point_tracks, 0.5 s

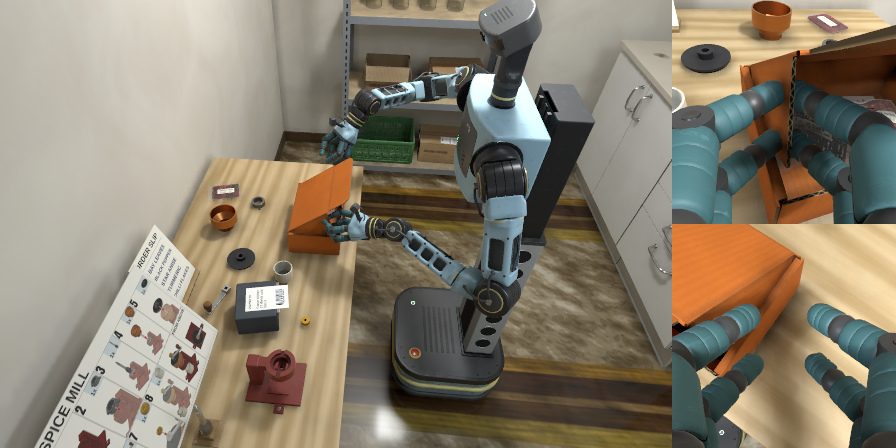R -22 -225 1502, -57 76 31, -50 -62 61, 28, tips 19 -22 131, 19 22 131, -19 22 131, -19 -22 131. L -23 2 1330, -88 -7 47, 37 -72 59, 0, tips 19 7 131, 19 -6 130, -19 -7 131, -19 6 131. Base. Camera 1862, 0 -71 -70
0: (348.8, 127.0, 1.465)
1: (331.9, 160.2, 1.488)
2: (325.0, 152.8, 1.517)
3: (0.019, -0.022, 0.131)
4: (0.019, 0.022, 0.131)
5: (-0.019, 0.022, 0.131)
6: (-0.019, -0.022, 0.131)
10: (363.9, 226.4, 1.274)
11: (328.6, 221.2, 1.336)
12: (326.1, 226.0, 1.324)
13: (0.019, 0.007, 0.131)
14: (0.019, -0.006, 0.130)
15: (-0.019, -0.007, 0.131)
16: (-0.019, 0.006, 0.131)
base: (0.000, 0.000, 0.000)

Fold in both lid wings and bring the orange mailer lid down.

0: (316.3, 137.7, 1.392)
1: (306.5, 175.3, 1.419)
2: (297.2, 168.6, 1.444)
5: (-0.019, 0.023, 0.132)
10: (362.8, 227.0, 1.276)
11: (328.0, 222.3, 1.340)
12: (325.5, 227.1, 1.328)
13: (0.019, -0.007, 0.124)
14: (0.019, 0.007, 0.125)
15: (-0.019, 0.015, 0.118)
16: (-0.019, -0.017, 0.115)
base: (0.000, 0.000, -0.001)
